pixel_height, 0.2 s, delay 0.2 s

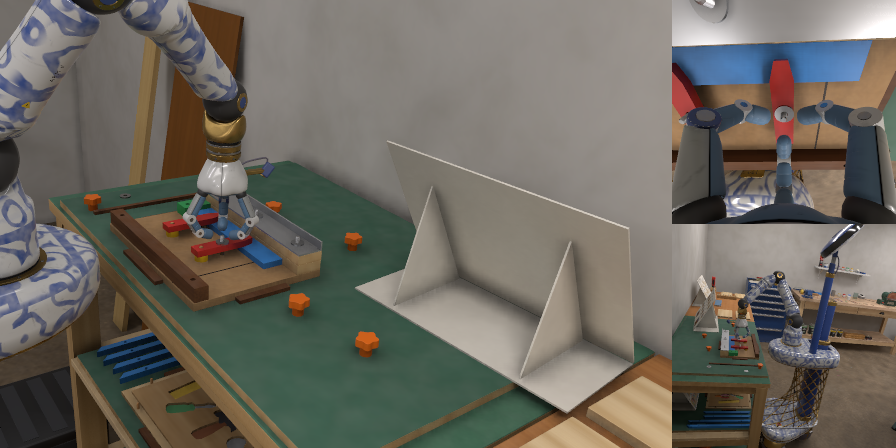R -168 524 1136, -1 100 1, 9 1 -100, 34, tips 0 -25 133, 22 12 132, -22 13 132. Base. Camera 593, 3 39 92, 100 -8 0

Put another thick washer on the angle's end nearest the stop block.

R221203105500497500502t500499500i501501500m499501500 B500500500
